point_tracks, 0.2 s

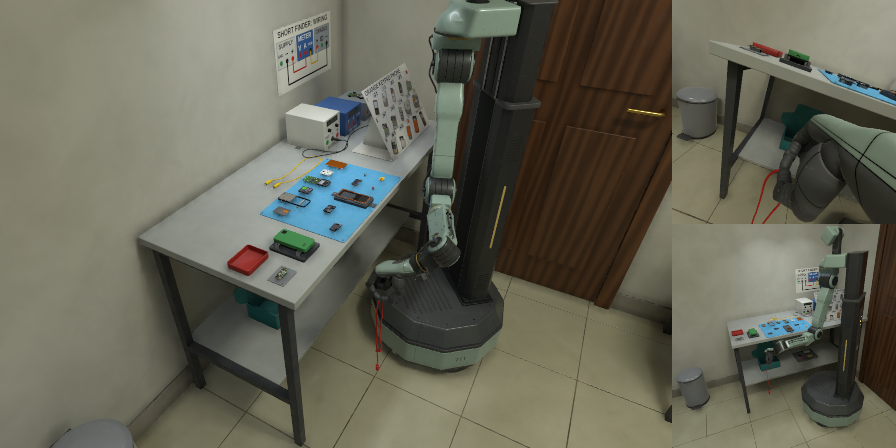R 133 233 1387, -25 88 39, -82 -41 40, 0, tips 23 47 129, 26 62 131, 8 54 76, -13 52 67. Base. Camera 1668, -1 -81 -59
0: (390.3, 265.9, 1.339)
1: (381.4, 300.6, 1.383)
2: (375.8, 297.5, 1.391)
3: (0.023, 0.047, 0.129)
4: (0.026, 0.062, 0.131)
5: (0.008, 0.054, 0.076)
6: (-0.013, 0.052, 0.067)
base: (0.000, 0.000, 0.000)

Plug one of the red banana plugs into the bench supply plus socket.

0: (390.7, 260.3, 1.328)
1: (381.7, 295.5, 1.371)
2: (376.0, 292.4, 1.379)
3: (0.024, 0.062, 0.120)
4: (0.028, 0.048, 0.121)
